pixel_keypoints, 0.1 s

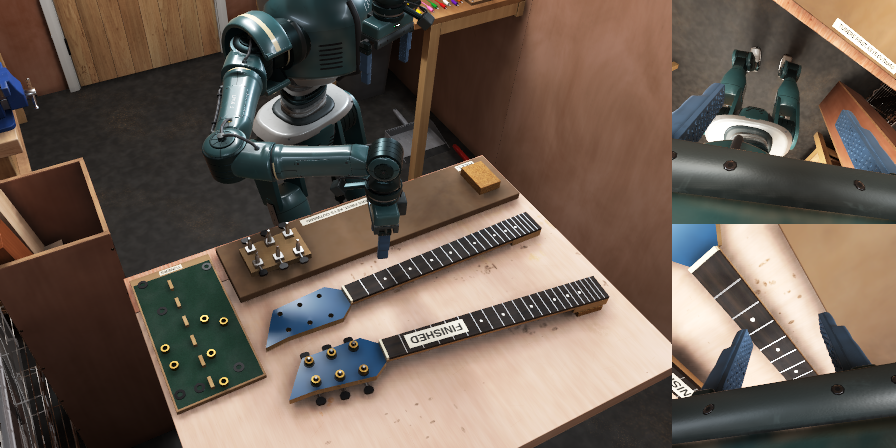R 88 30 1334, 0 69 72, -11 -72 69, 66. L 106 -338 1429, 0 70 72, -71 51 -49, 110. Base. Camera 2036, 0 -70 -72

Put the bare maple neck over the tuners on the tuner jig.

R568459499573547500556503498 L551188500 B500500500
